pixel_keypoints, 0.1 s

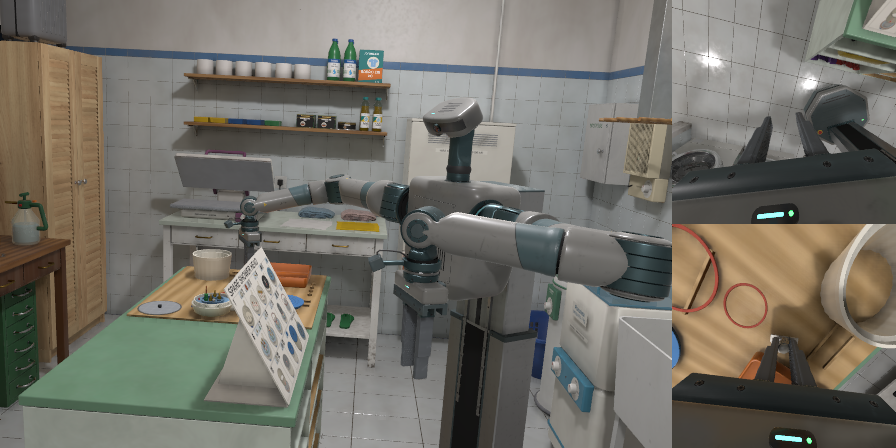R -334 187 2176, -5 98 18, -40 -19 90, 19. L 143 260 1054, -5 98 18, -29 -19 94, 44. Base. Camera 640, 5 -98 -18

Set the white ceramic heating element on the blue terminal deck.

R412520496412567500411565492 L581616500
